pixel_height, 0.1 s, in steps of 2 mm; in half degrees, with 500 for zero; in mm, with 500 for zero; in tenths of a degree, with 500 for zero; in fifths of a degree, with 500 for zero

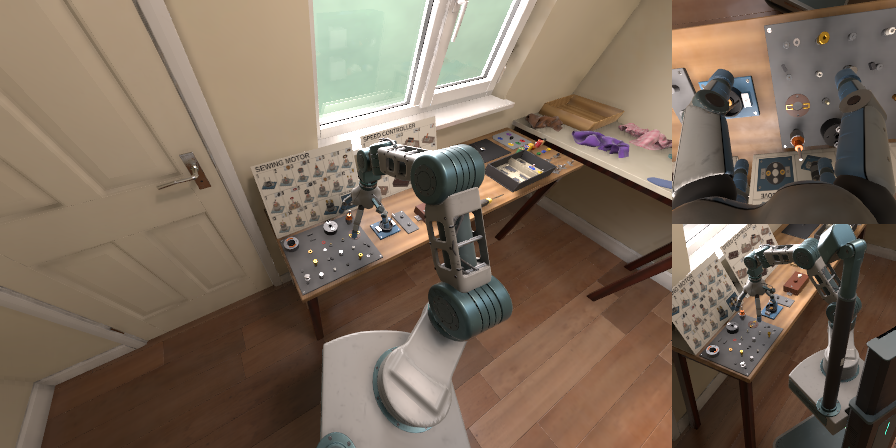R 105 649 577, 0 100 0, -91 0 41, 160, tips 0 -93 158, 94 0 157, 0 91 158, -94 0 157. Base. Head -1 50. Camera 1496, 0 77 64, 100 0 0

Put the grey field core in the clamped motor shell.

R362216425t500506500i494500500m500496500r506500500 B500500500
